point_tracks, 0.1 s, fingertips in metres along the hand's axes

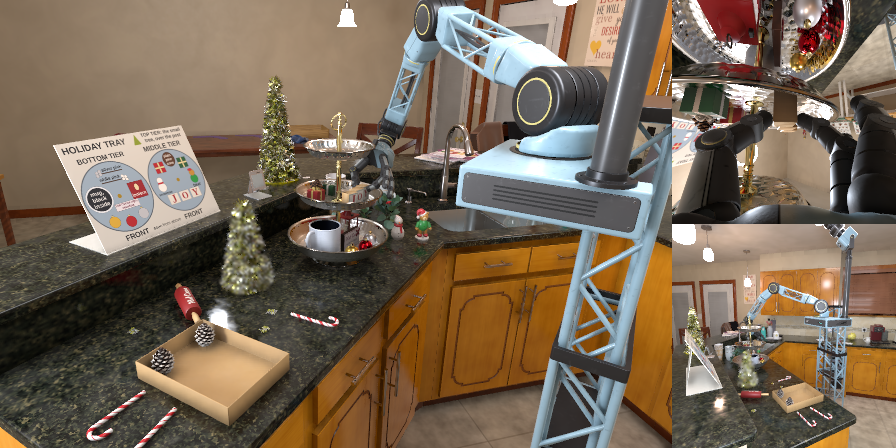R 96 -136 1569, -42 82 -38, 84 19 -51, 31, tips 0 -28 176, 30 95 176, 0 26 178, -30 95 176. Base. Camera 681, 1 -94 -35
0: (376.2, 157.0, 1.615)
1: (356.5, 182.6, 1.582)
2: (369.3, 184.9, 1.557)
3 thumb: (0.000, -0.028, 0.176)
4 index: (0.030, 0.095, 0.176)
5 middle: (0.000, 0.026, 0.178)
6 ring: (-0.030, 0.095, 0.176)
base: (0.000, 0.000, 0.000)

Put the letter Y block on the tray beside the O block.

0: (376.2, 157.0, 1.615)
1: (354.6, 182.3, 1.586)
2: (371.2, 185.2, 1.553)
3 thumb: (0.000, -0.036, 0.176)
4 index: (0.030, 0.114, 0.165)
5 middle: (0.000, 0.033, 0.178)
6 ring: (-0.030, 0.115, 0.165)
